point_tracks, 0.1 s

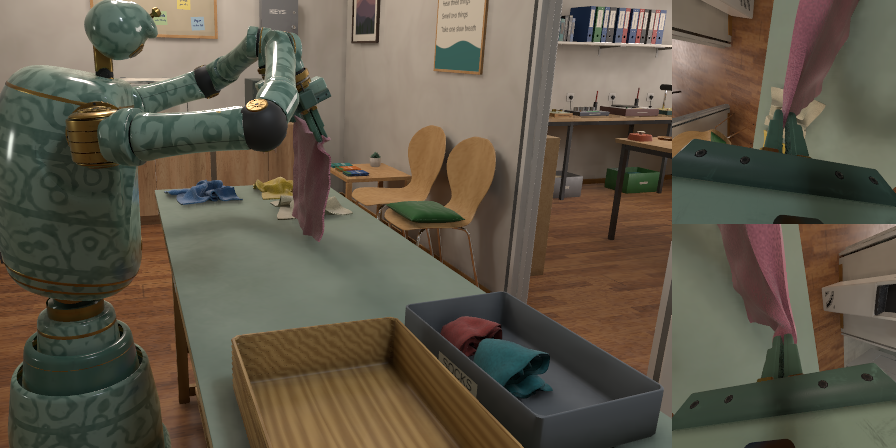R -36 -204 1385, 39 83 40, 86 -48 15, 3. L -111 -287 1609, 41 83 39, -86 49 -16, 6. Base. Camera 469, 2 -96 -28
0: (297.6, 86.4, 1.337)
1: (315.1, 136.6, 1.384)
2: (323.7, 132.0, 1.387)
10: (273.5, 74.0, 1.563)
11: (289.4, 117.7, 1.607)
12: (297.7, 113.3, 1.611)
base: (0.000, 0.000, 0.000)

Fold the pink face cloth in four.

0: (293.2, 91.8, 1.337)
1: (310.6, 141.9, 1.383)
2: (318.3, 138.0, 1.386)
10: (270.0, 78.2, 1.564)
11: (285.0, 122.2, 1.608)
12: (293.8, 117.6, 1.612)
